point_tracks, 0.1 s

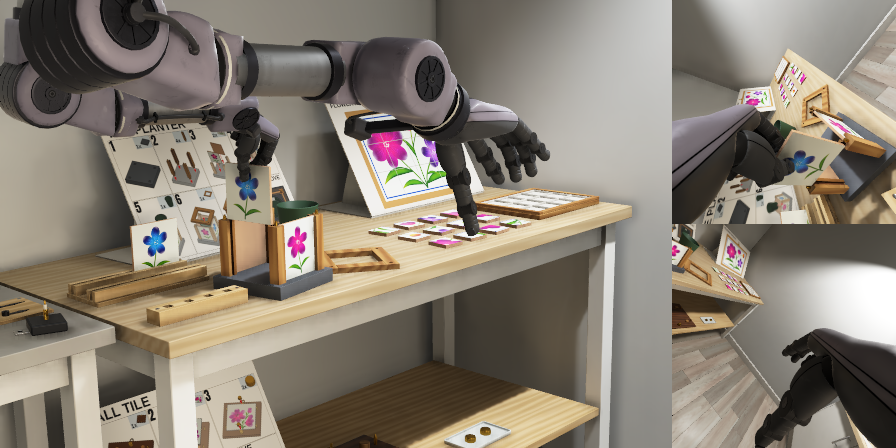R 172 -29 1171, 38 85 37, 44 -51 74, 96, tips 15 -12 123, 26 105 124, 5 106 125, -16 106 122, -40 102 103. L -148 -85 1776, -26 81 53, -66 26 -71, 0, tips 15 -39 124, 21 -53 126, 5 -53 124, -12 -43 56, -28 -41 51. Base. Camera 494, -3 -98 -21
0: (452.5, 101.5, 1.127)
1: (470.5, 223.5, 1.128)
2: (504.9, 172.5, 1.214)
3: (0.015, -0.012, 0.123)
4: (0.026, 0.105, 0.124)
5: (0.005, 0.106, 0.125)
6: (-0.016, 0.106, 0.122)
7: (-0.040, 0.102, 0.103)
10: (263.3, 112.0, 1.713)
11: (243.6, 174.2, 1.769)
12: (252.0, 171.6, 1.783)
13: (0.015, -0.039, 0.124)
14: (0.021, -0.053, 0.126)
15: (0.005, -0.053, 0.124)
16: (-0.012, -0.043, 0.056)
17: (-0.028, -0.041, 0.051)
base: (0.000, 0.000, 0.000)

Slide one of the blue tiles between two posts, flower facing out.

0: (452.6, 101.4, 1.127)
1: (470.6, 223.4, 1.128)
2: (505.0, 172.4, 1.214)
10: (263.9, 114.9, 1.714)
11: (244.2, 177.1, 1.770)
12: (252.8, 174.4, 1.785)
13: (0.020, -0.071, 0.108)
14: (0.019, -0.034, 0.116)
15: (0.005, -0.039, 0.116)
16: (-0.012, -0.042, 0.056)
